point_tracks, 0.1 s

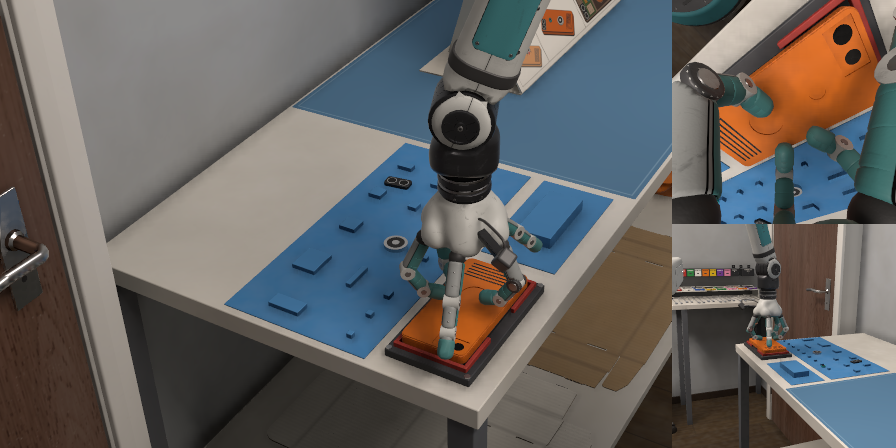R 153 84 1334, 7 82 57, -83 -27 49, 40, tips 0 -28 132, 111 -36 131, 17 23 133, -16 23 133, -113 -37 129. Base. Camera 874, -6 -82 -57
0: (463.5, 210.7, 1.265)
1: (486.2, 301.6, 1.319)
2: (441.6, 286.4, 1.348)
3: (0.000, -0.028, 0.132)
4: (0.111, -0.036, 0.131)
5: (0.017, 0.023, 0.133)
6: (-0.016, 0.023, 0.133)
7: (-0.113, -0.037, 0.129)
base: (0.000, 0.000, 0.000)

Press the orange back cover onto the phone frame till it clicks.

0: (464.1, 211.4, 1.266)
1: (486.9, 302.3, 1.320)
2: (442.3, 287.1, 1.349)
3: (0.000, -0.028, 0.133)
4: (0.113, -0.037, 0.129)
5: (0.016, 0.023, 0.133)
